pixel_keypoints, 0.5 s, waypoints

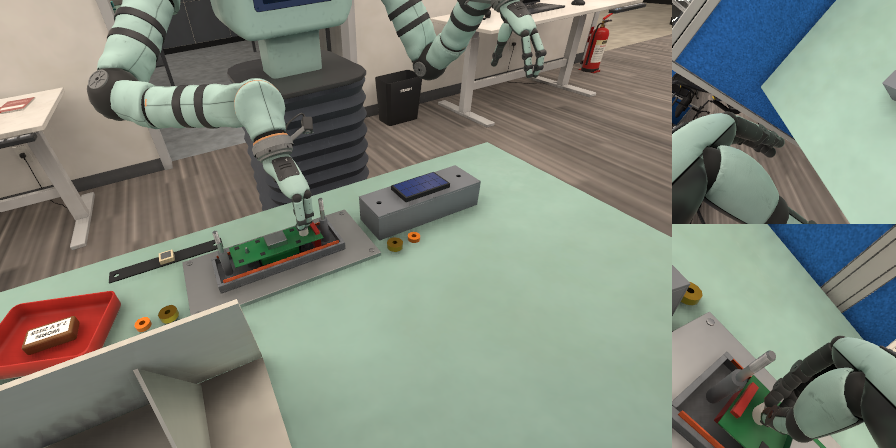R -57 -4 643, 9 80 59, 40 51 -76, 0, tips 13 33 104, 17 43 104, 4 44 103. L 355 -317 765, 9 79 60, -40 -52 75, 81, tips 13 10 103, 18 -89 104, 3 -90 105. Base. Camera 1293, -9 -79 -60

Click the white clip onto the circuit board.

R453386479459472504470497462t500485500i500520501m499521502 L687163497657258498695274498 B500500500
